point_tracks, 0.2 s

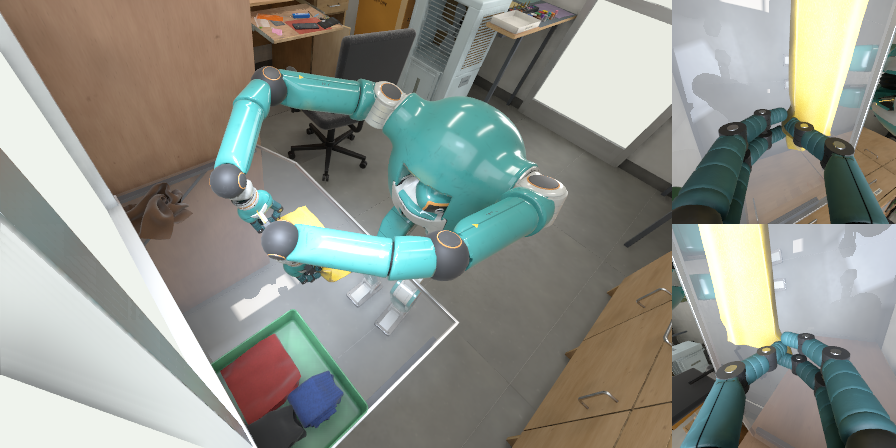R -172 -5 881, 22 36 91, -75 65 -7, 0, tips 0 -5 145, 12 5 147, -12 -3 144. L -52 116 805, 21 37 91, 76 -64 8, 0, tips 0 9 146, 12 -5 147, -12 -4 147. Base. Camera 1574, 12 -61 -78
0: (252.2, 203.2, 0.772)
1: (275.0, 218.9, 0.881)
2: (269.4, 223.7, 0.880)
3: (0.000, -0.005, 0.145)
4: (0.012, 0.005, 0.147)
5: (-0.012, -0.003, 0.144)
10: (299.4, 256.0, 0.696)
11: (317.4, 266.5, 0.805)
12: (311.3, 271.8, 0.804)
13: (0.000, 0.009, 0.146)
14: (0.012, -0.005, 0.147)
15: (-0.012, -0.004, 0.147)
base: (0.000, 0.000, 0.000)

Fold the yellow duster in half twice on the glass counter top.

0: (246.4, 206.8, 0.766)
1: (269.6, 222.3, 0.876)
2: (263.9, 227.0, 0.874)
3: (0.000, 0.018, 0.131)
4: (0.012, -0.014, 0.137)
5: (-0.012, -0.015, 0.137)
10: (292.3, 260.4, 0.691)
11: (311.2, 270.7, 0.801)
12: (305.0, 276.0, 0.799)
13: (0.000, -0.017, 0.132)
14: (0.012, 0.014, 0.137)
15: (-0.012, 0.016, 0.137)
